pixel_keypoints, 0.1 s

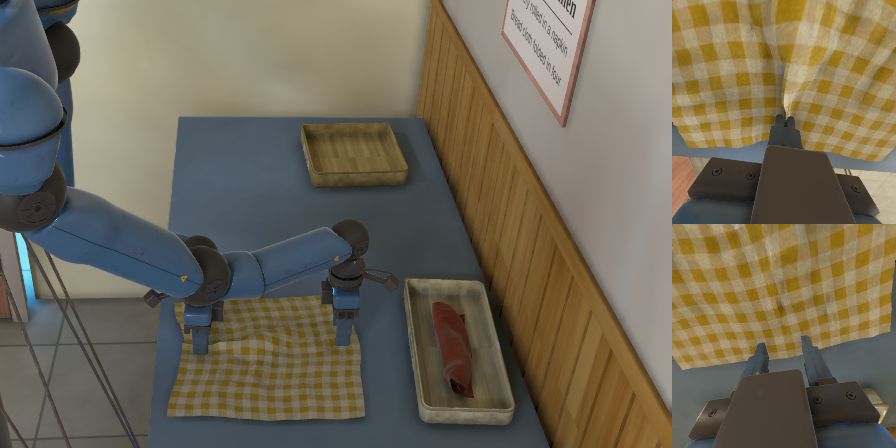R 11 211 1731, -6 82 57, -8 -57 82, 48. L -267 241 1712, -6 82 57, 2 57 -82, 3. Base. Camera 1201, 6 -82 -57

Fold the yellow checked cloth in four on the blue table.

R510597506507683506504649506 L363611500364688499365673502 B500500500
